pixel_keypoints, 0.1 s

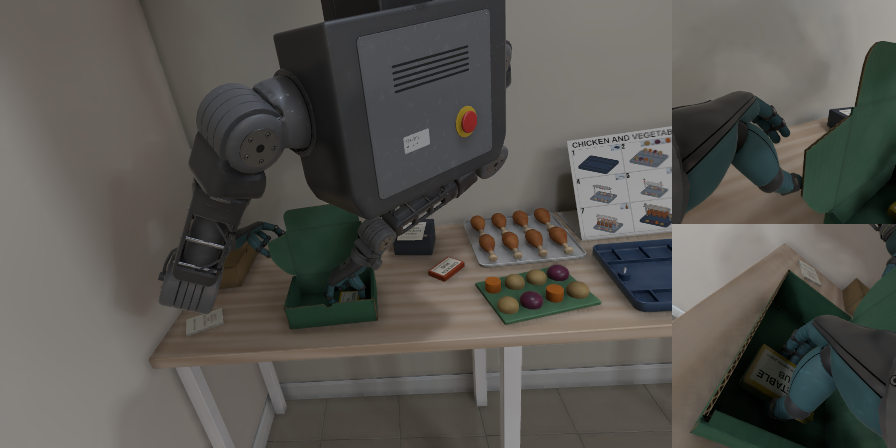R 32 215 1099, 18 89 43, -98 10 19, 53, tips 15 11 124, 24 79 125, 6 79 125, -10 43 55. L -169 66 1192, 81 51 28, -24 73 -63, 52, tips 15 -13 125, 24 -81 125, 6 -80 125, -10 -40 66. Base. Camera 680, -18 -89 -42

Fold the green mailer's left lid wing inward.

R504565503522619504502622502t502533493i499485498m500485496r500499501 L406506482438550484445525480t501500500i500500500m500500500r500500500 B500500500
